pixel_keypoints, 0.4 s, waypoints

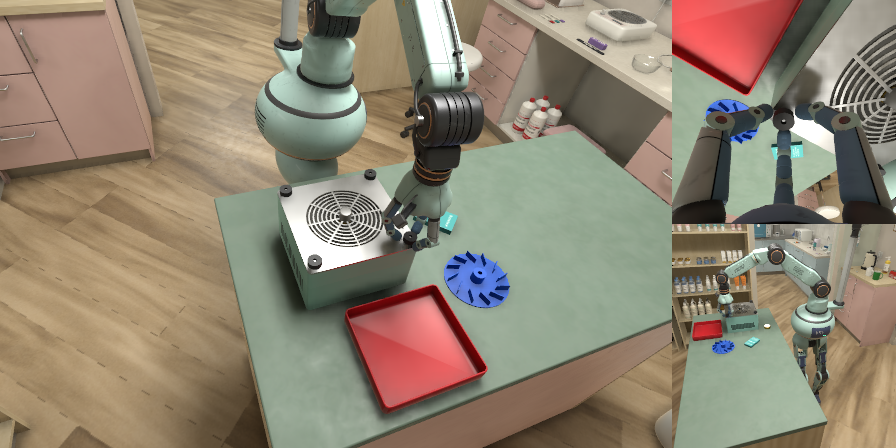R 140 22 749, -7 67 74, -42 -69 59, 30, tips 0 -23 146, 20 12 146, -20 12 146. Base. Camera 1560, 7 -67 -74

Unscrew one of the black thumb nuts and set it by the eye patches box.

R588445500579527504567505496t500502500i494496501m505496500 B500500500
